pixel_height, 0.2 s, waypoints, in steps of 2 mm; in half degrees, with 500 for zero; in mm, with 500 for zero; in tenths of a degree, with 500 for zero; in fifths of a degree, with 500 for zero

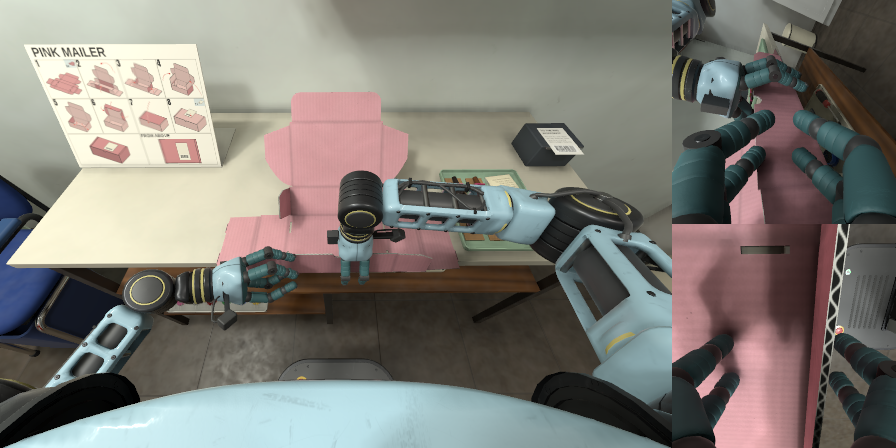R 36 507 245, 0 100 4, 2 4 -100, 79, tips 19 -48 131, 19 47 131, -19 48 131, -19 -48 131. L -94 461 192, 92 28 26, -18 92 -35, 14, tips 18 15 131, 19 -15 131, -19 -24 133, -19 15 131. Base. Head 0 56. Camera 1281, 0 83 56, 100 0 0

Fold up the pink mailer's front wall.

R351261383495500500497t500503501i500500500m500500500r500502501 L269291402522513513499t500499500i500499500m500528489r500500500 B500500500
